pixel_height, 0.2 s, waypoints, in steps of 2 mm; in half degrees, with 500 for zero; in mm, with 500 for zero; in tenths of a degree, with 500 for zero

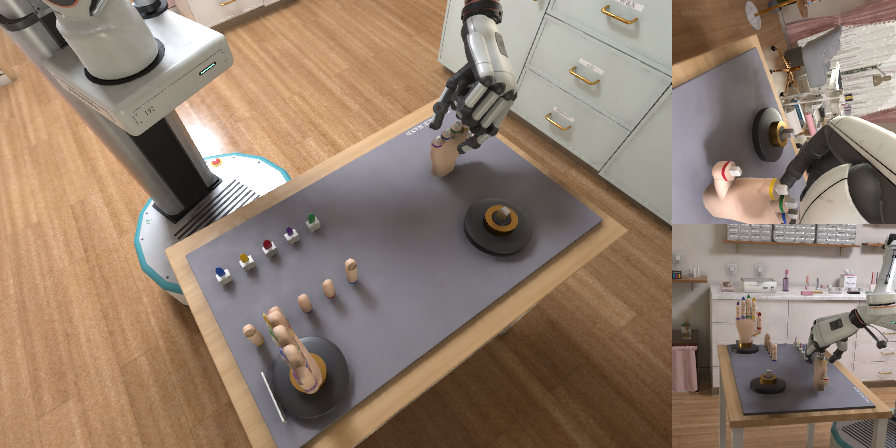R 183 537 528, -52 79 -32, 54 1 -84, 35, tips 22 27 176, 22 105 178, 9 62 105, -14 57 94, -30 55 85. Base. Camera 1373, -7 85 52, 100 8 0

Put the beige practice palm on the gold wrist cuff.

R450134415500500499491t500507500i500493500m500500500r500501499l499500500 B500500500
